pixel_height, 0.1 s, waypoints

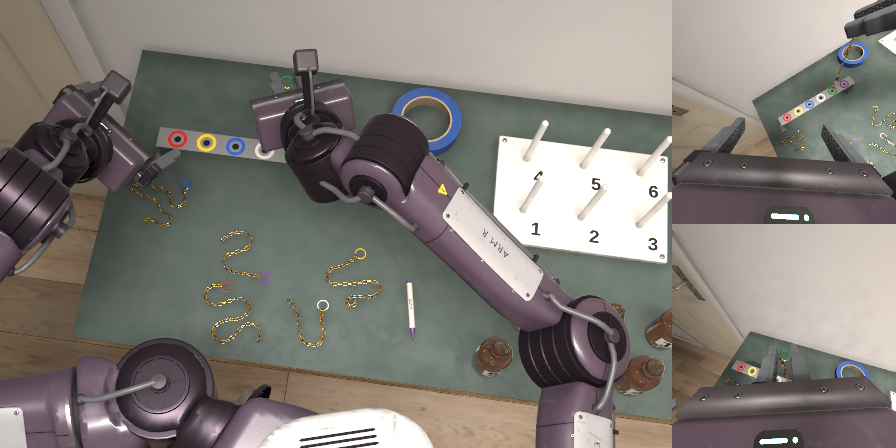R -52 928 525, -23 57 79, 96 1 28, 17. L -238 934 467, 21 77 60, 73 28 -62, 110. Camera 1241, 1 94 34, 100 -1 0

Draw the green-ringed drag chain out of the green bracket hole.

R285063355501500500498 L133123308
